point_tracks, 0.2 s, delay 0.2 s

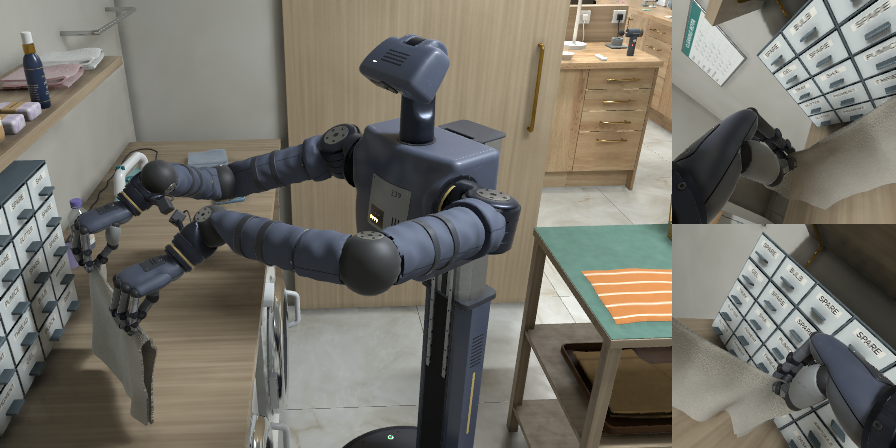R -491 82 1262, -30 92 23, -76 -9 -64, 0, tips 15 32 123, 21 46 124, 5 46 125, -12 47 122, -28 49 109. L -360 169 1090, -30 92 24, 77 9 63, 0, tips 17 -32 123, 21 -47 125, 5 -45 124, -12 -47 121, -27 -49 109. Base. Camera 1774, -1 -89 -45
0: (101.1, 208.2, 1.234)
1: (93.2, 264.6, 1.268)
2: (83.0, 264.1, 1.256)
3: (0.015, 0.032, 0.123)
4: (0.021, 0.046, 0.124)
5: (0.005, 0.046, 0.125)
6: (-0.012, 0.047, 0.122)
7: (-0.028, 0.049, 0.109)
10: (141.5, 257.6, 1.062)
11: (131.0, 321.3, 1.096)
12: (119.6, 321.4, 1.084)
13: (0.017, -0.032, 0.123)
14: (0.021, -0.047, 0.125)
15: (0.005, -0.045, 0.124)
16: (-0.012, -0.047, 0.121)
17: (-0.027, -0.049, 0.109)
base: (0.000, 0.000, 0.000)

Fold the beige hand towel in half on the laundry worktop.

0: (101.5, 206.9, 1.238)
1: (93.7, 263.2, 1.272)
2: (83.2, 262.7, 1.259)
3: (0.020, 0.069, 0.105)
4: (0.018, 0.026, 0.113)
5: (0.005, 0.036, 0.119)
10: (141.7, 255.9, 1.065)
11: (131.3, 319.5, 1.099)
12: (119.9, 319.5, 1.087)
13: (0.020, -0.070, 0.104)
14: (0.018, -0.026, 0.113)
15: (0.005, -0.036, 0.118)
16: (-0.012, -0.047, 0.122)
base: (-0.011, 0.001, -0.192)
